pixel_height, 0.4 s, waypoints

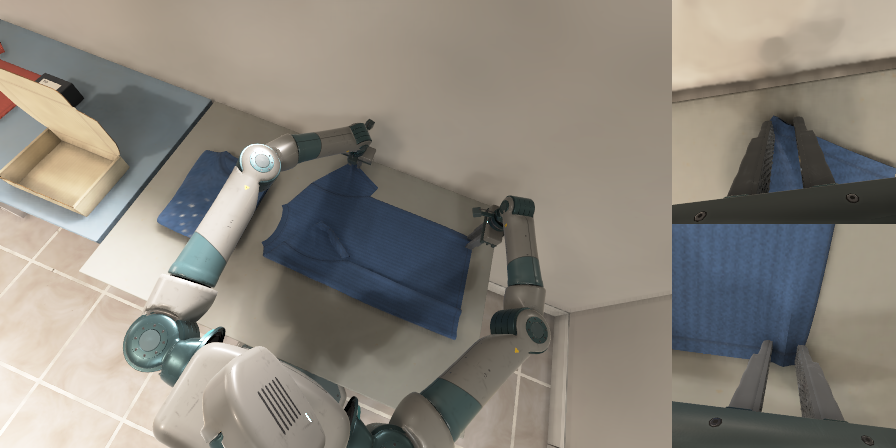R 595 968 398, 0 100 0, 36 0 93, 28. L 175 965 710, 13 94 32, 93 0 -37, 24. Base. Camera 983, 9 90 42, 99 -10 0

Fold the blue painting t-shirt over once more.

R469243012500500500487 L354163014500500500488 B500500500
